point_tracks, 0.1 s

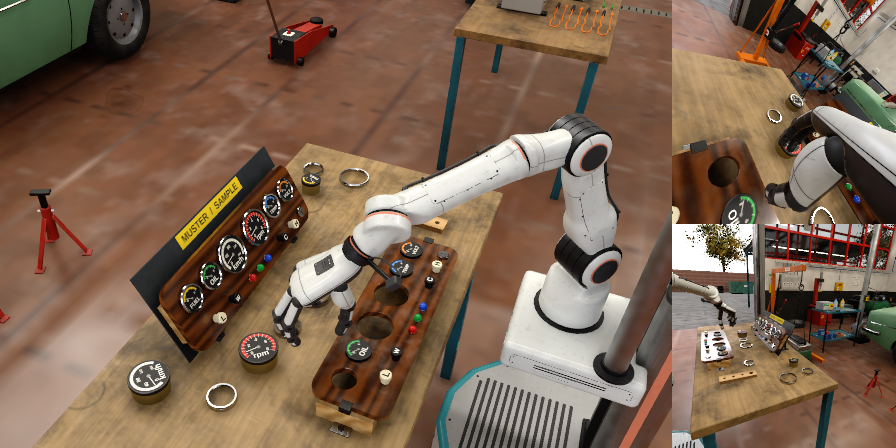R -38 218 1321, -3 77 63, -98 11 -17, 72, tips 21 20 177, 33 113 178, 9 114 177, -14 57 94, -30 55 84. Base. Camera 1114, 3 -78 -62
0: (317.1, 288.2, 1.245)
1: (338.7, 327.1, 1.329)
2: (294.1, 333.2, 1.313)
3: (0.021, 0.020, 0.177)
4: (0.033, 0.113, 0.178)
5: (0.009, 0.114, 0.177)
6: (-0.014, 0.057, 0.094)
7: (-0.030, 0.055, 0.084)
base: (0.000, 0.000, 0.000)

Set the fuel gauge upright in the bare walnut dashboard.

0: (319.3, 272.9, 1.280)
1: (340.3, 311.8, 1.364)
2: (296.7, 317.6, 1.348)
3: (0.021, 0.019, 0.177)
